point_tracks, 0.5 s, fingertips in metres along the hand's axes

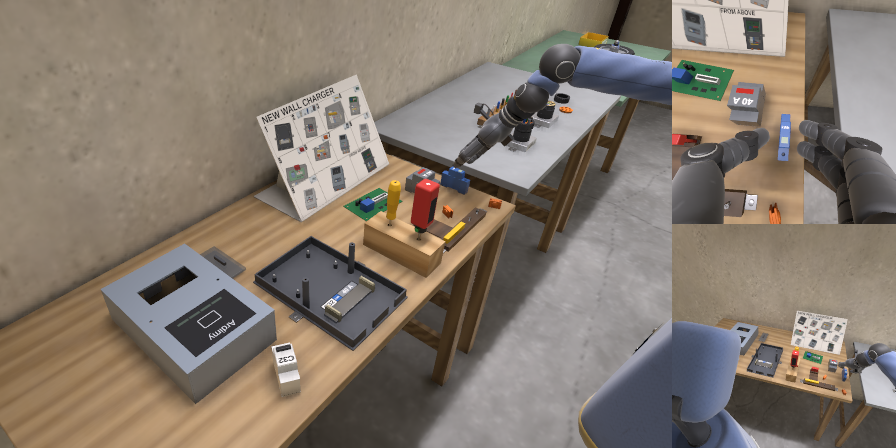R 371 -190 1391, -43 47 77, 63 -45 63, 37, tips 0 -31 176, 15 29 178, -15 29 178. Base. Camera 790, 2 -80 -60
0: (491.5, 131.8, 1.298)
1: (458.7, 161.0, 1.373)
2: (467.9, 153.7, 1.409)
3 thumb: (0.000, -0.031, 0.176)
4 index: (0.015, 0.029, 0.178)
5 middle: (-0.015, 0.029, 0.178)
base: (0.000, 0.000, 0.000)

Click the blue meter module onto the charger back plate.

0: (486.2, 145.1, 1.330)
1: (454.3, 172.9, 1.405)
2: (463.6, 165.5, 1.441)
